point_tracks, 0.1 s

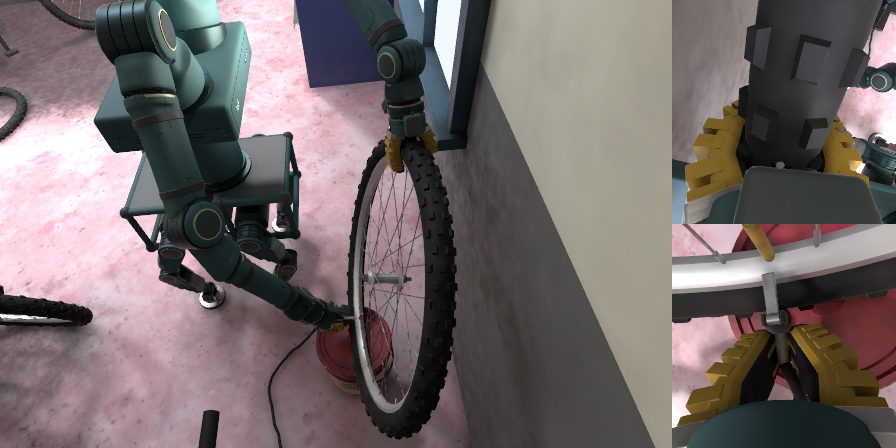R 3 275 1220, 50 40 77, 7 87 -49, 6. L 152 -124 870, 17 88 45, -98 21 -4, 35. Camera 1388, -9 -62 -78
0: (313.1, 309.8, 1.128)
1: (335.7, 315.7, 1.226)
2: (336.3, 324.7, 1.213)
10: (404.3, 101.8, 0.816)
11: (397.0, 164.3, 0.869)
12: (423.5, 158.7, 0.871)

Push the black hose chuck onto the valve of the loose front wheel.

0: (314.4, 305.9, 1.110)
1: (336.4, 313.3, 1.208)
2: (336.9, 320.3, 1.199)
10: (403.9, 101.8, 0.816)
11: (398.7, 163.9, 0.868)
12: (421.2, 159.2, 0.870)
